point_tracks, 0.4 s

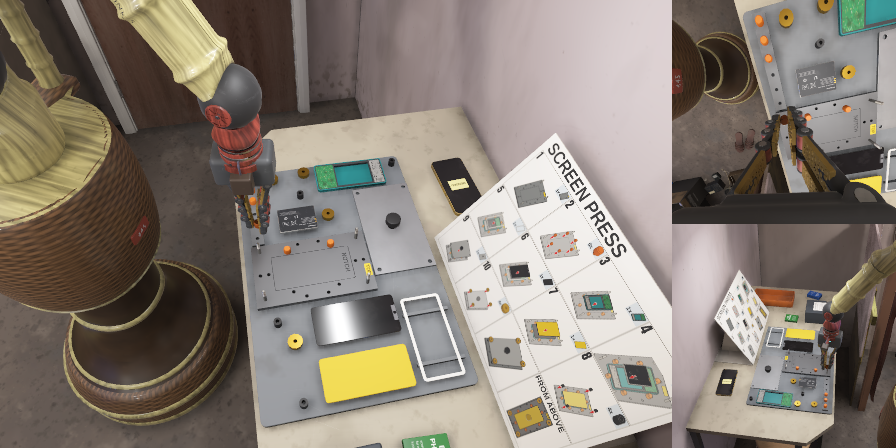R -143 -10 833, -2 56 83, 100 0 2, 12. Base. Camera 779, 2 -58 -82
0: (245.9, 174.1, 0.734)
1: (246.4, 217.5, 0.833)
2: (264.0, 217.5, 0.833)
base: (0.000, 0.000, 0.000)

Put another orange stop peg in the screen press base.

0: (255.5, 217.6, 0.722)
1: (256.2, 257.1, 0.820)
2: (271.3, 257.1, 0.821)
